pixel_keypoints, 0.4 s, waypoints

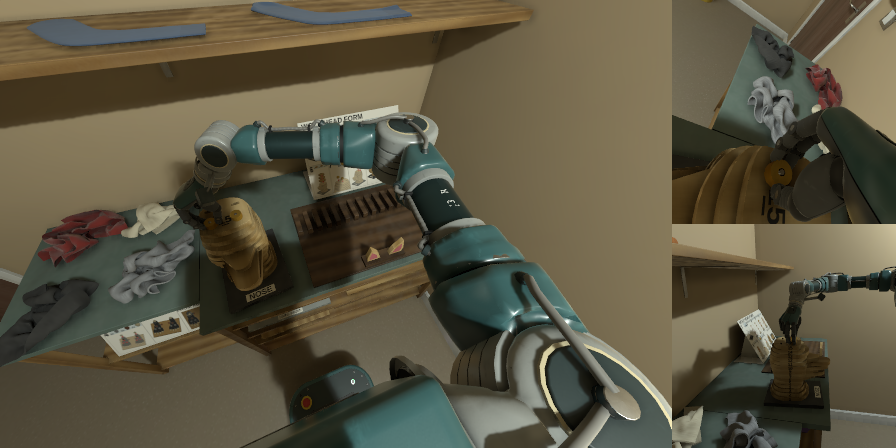R -309 -4 548, 0 60 80, -99 9 -7, 18, tips 9 30 124, 25 62 124, 6 64 125, -10 42 56, -22 42 51. Base. Head -20 53. Camera 709, 0 -60 -80

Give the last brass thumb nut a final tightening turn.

R347442501377496497369494505t516529489i497491497m500487494r500500500l500500500 B500500500 E500500
